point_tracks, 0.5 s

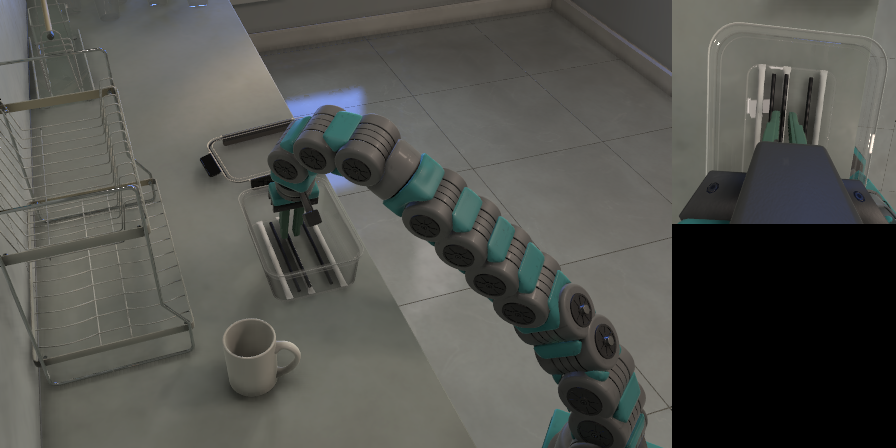R -86 12 1377, -10 55 83, 95 -20 25, 12. Camera 1699, 0 -77 -64
0: (292.5, 191.9, 1.278)
1: (280.9, 231.4, 1.373)
2: (297.3, 227.9, 1.381)

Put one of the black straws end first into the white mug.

0: (292.2, 192.5, 1.278)
1: (280.7, 231.1, 1.375)
2: (297.1, 227.6, 1.382)
